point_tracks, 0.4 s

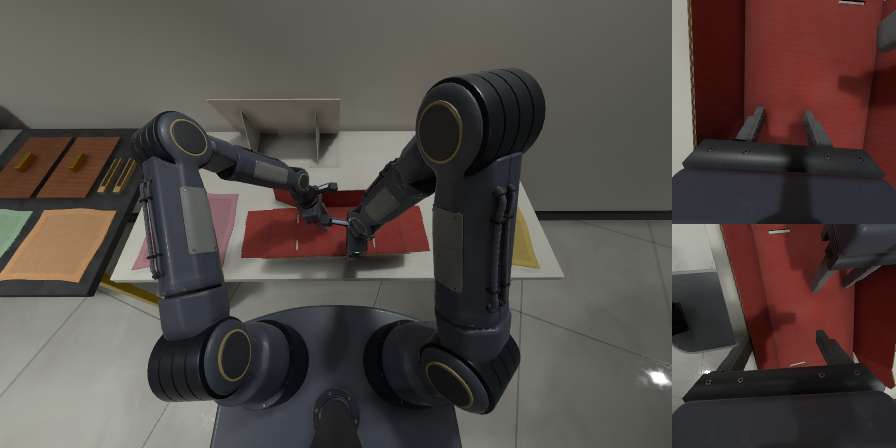R 37 52 769, -17 31 93, 3 -95 32, 91. L -40 -15 884, 34 47 81, 1 87 -50, 56. Base. Head 0 60. Camera 775, 0 -50 -86
0: (357.9, 228.4, 0.657)
1: (347.3, 259.0, 0.751)
2: (348.0, 222.7, 0.787)
10: (308.2, 199.5, 0.787)
11: (323.2, 228.4, 0.865)
12: (323.5, 209.3, 0.903)
base: (0.000, 0.000, 0.000)
head: (0.000, 1.045)

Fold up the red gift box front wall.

0: (357.3, 219.8, 0.671)
1: (346.9, 250.4, 0.766)
2: (347.7, 215.3, 0.801)
10: (308.7, 202.2, 0.794)
11: (323.4, 230.8, 0.873)
12: (323.8, 211.7, 0.911)
head: (0.000, 1.044)
